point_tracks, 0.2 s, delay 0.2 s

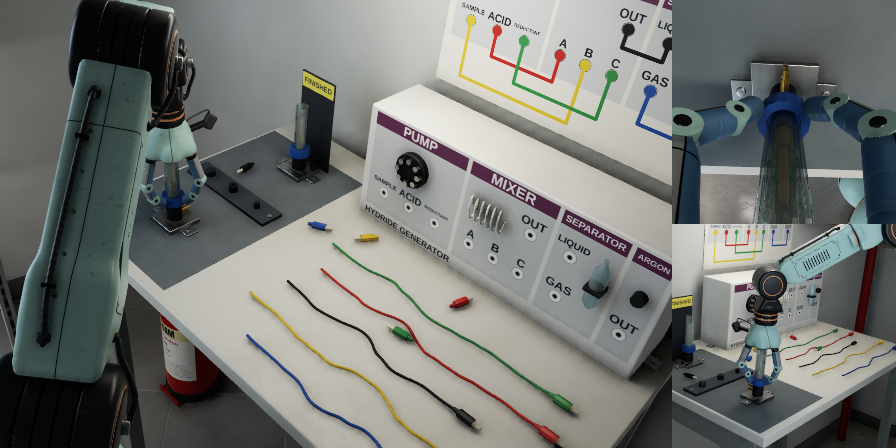R -289 -53 1209, -8 78 61, 31 61 -73, 34, tips 0 -26 146, 21 13 146, -21 14 146. Base. Camera 1641, 8 -79 -61
0: (166.9, 134.3, 1.136)
1: (169.8, 184.2, 1.229)
2: (174.0, 201.7, 1.190)
3: (0.000, -0.026, 0.146)
4: (0.021, 0.013, 0.146)
5: (-0.021, 0.014, 0.146)
base: (0.000, 0.000, 0.000)

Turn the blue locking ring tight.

0: (166.3, 133.6, 1.135)
1: (168.8, 182.8, 1.231)
2: (173.9, 201.8, 1.188)
3: (0.000, -0.029, 0.146)
4: (0.025, 0.014, 0.146)
5: (-0.024, 0.016, 0.146)
